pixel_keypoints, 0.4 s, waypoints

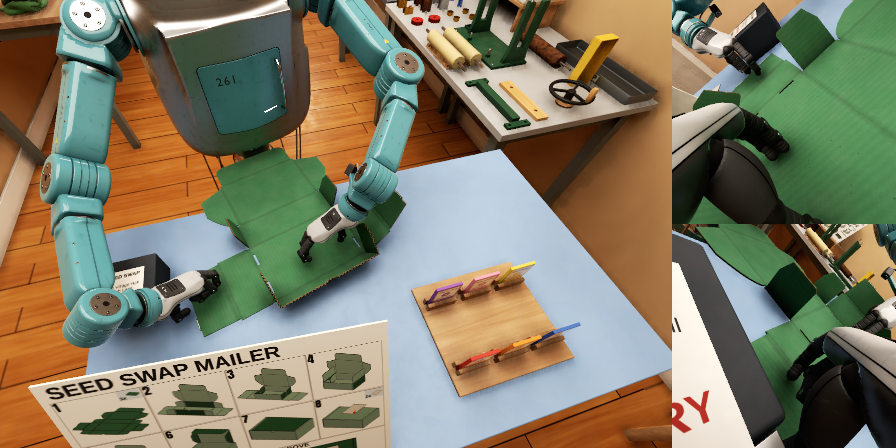R -291 166 692, 6 52 85, 68 -65 34, 36, tips 16 12 111, 16 82 113, 6 44 74. L -29 53 756, -3 54 84, 87 -40 29, 75, tips 16 -1 124, 21 -90 126, 5 -91 124. Base. Camera 667, 0 -57 -82

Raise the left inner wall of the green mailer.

R348579511362623509383595509t500499500i500500500m500500501 L488496519504524516472547520t499497501i500500500m499500501 B500500500
